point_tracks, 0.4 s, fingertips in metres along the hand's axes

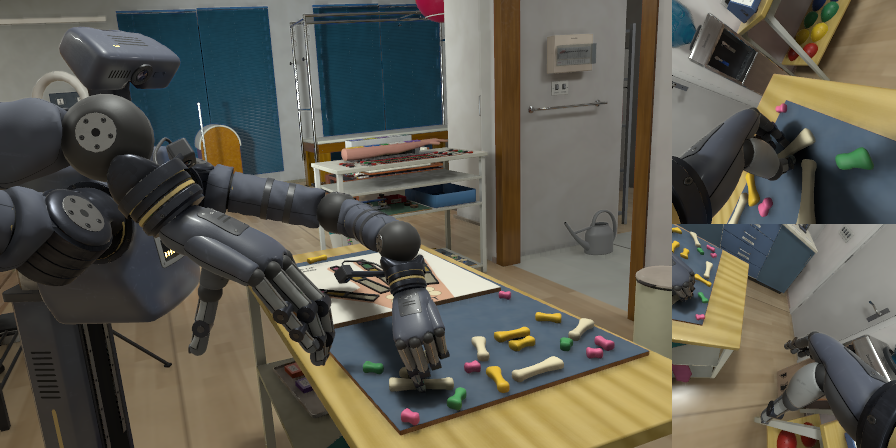R -71 109 497, 8 97 23, 99 -5 -14, 96, tips 15 -12 123, 21 106 124, 4 106 125, -13 107 122, -28 104 102. L 132 242 841, 28 94 20, 12 -24 96, 7, tips 15 -31 124, 16 -61 126, 6 -44 74, -10 -40 66, -22 -39 60. Base. Camera 463, -8 -97 -23
0: (242.7, 214.2, 0.470)
1: (198.0, 342.0, 0.505)
2: (319.9, 339.8, 0.489)
3 thumb: (0.015, -0.012, 0.123)
4 index: (0.021, 0.106, 0.124)
5 middle: (0.004, 0.106, 0.125)
6 ring: (-0.013, 0.107, 0.122)
7 little: (-0.028, 0.104, 0.102)
10: (399.9, 308.2, 0.817)
11: (419.0, 373.8, 0.854)
12: (419.6, 382.5, 0.828)
13 thumb: (0.015, -0.031, 0.124)
14 index: (0.016, -0.061, 0.126)
15 middle: (0.006, -0.044, 0.074)
16 ring: (-0.010, -0.040, 0.066)
17 little: (-0.022, -0.039, 0.060)
base: (0.000, 0.000, 0.000)

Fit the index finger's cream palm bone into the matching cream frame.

10: (399.9, 308.2, 0.817)
11: (419.1, 374.8, 0.851)
12: (419.5, 381.4, 0.831)
13 thumb: (0.016, -0.039, 0.123)
14 index: (0.017, -0.051, 0.123)
15 middle: (0.006, -0.044, 0.071)
16 ring: (-0.010, -0.040, 0.063)
17 little: (-0.021, -0.039, 0.057)
